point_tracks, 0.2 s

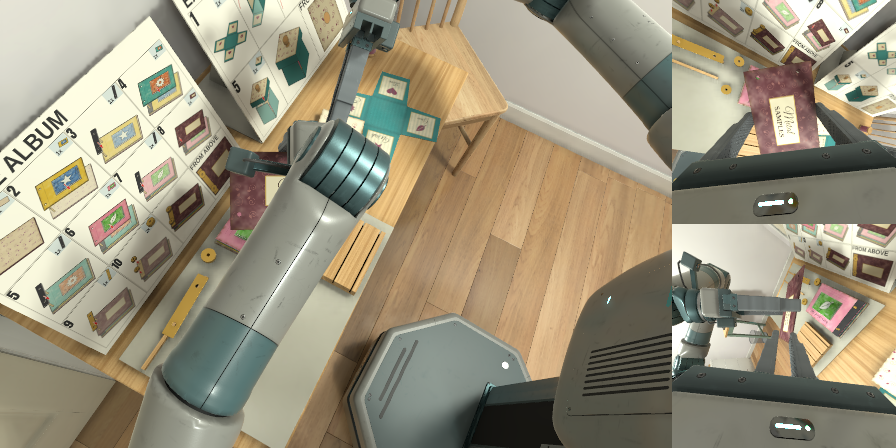R -1 -144 619, -30 94 17, -15 -22 96, 20. L -71 -50 629, -30 0 96, 0 -100 0, 115. Base. Camera 732, 13 -42 -90
0: (359.3, 41.1, 0.599)
1: (336.1, 124.3, 0.599)
2: (332.1, 124.5, 0.638)
10: (305.3, 182.1, 0.515)
11: (286.6, 143.6, 0.629)
12: (287.0, 235.0, 0.630)
base: (0.000, 0.000, 0.000)

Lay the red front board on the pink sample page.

0: (371.2, 47.9, 0.586)
1: (341.4, 132.7, 0.605)
2: (338.6, 128.2, 0.642)
10: (282.0, 186.1, 0.545)
11: (278.2, 158.5, 0.669)
12: (270.9, 242.3, 0.654)
